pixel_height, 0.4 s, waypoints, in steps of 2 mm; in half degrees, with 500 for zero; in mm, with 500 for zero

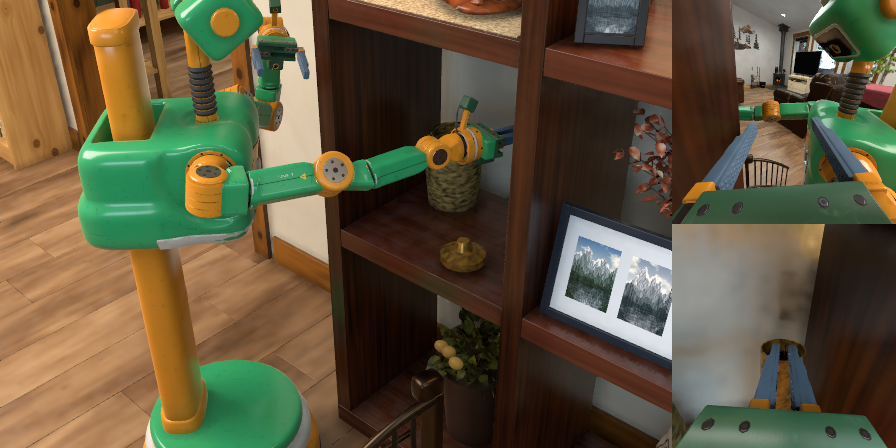R 351 702 1464, 91 4 42, 42 0 -91, 12. L -135 596 1559, 17 7 -98, -97 -18 -18, 80. Camera 1549, -3 52 85, 100 5 0

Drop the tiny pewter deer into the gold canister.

R533128423501500499525 L282071477
